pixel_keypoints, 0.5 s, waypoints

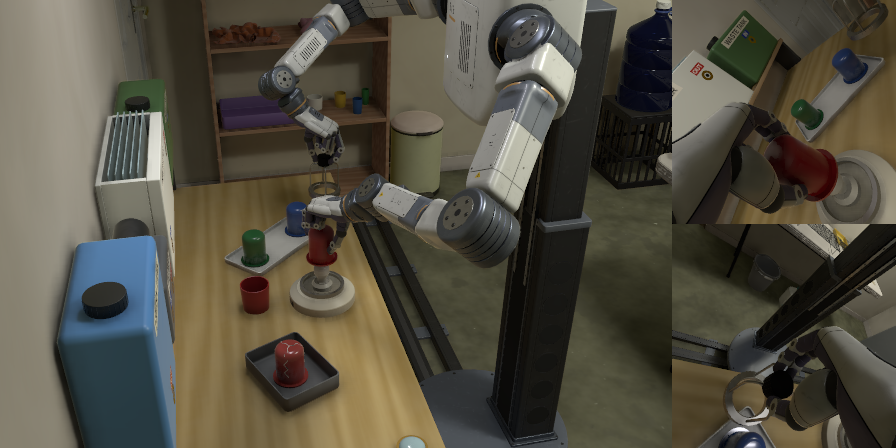R -30 -165 1863, 2 86 51, 99 6 -14, 25, tips 15 26 124, 24 67 125, 6 65 125, -10 43 56, -22 42 51. L -33 29 1594, -31 76 57, 63 62 -47, 49, tips 16 -12 125, 24 -77 125, 6 -76 125, -10 -43 56, -22 -41 51. Base. Camera 1754, -2 -86 -51

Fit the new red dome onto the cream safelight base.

R486332499481399499493400500t500516495i499496499m500490496r500499501l501499501 L501480513492555515477531511t500482498i499508499m500509498r500500500l500500500 B500500499
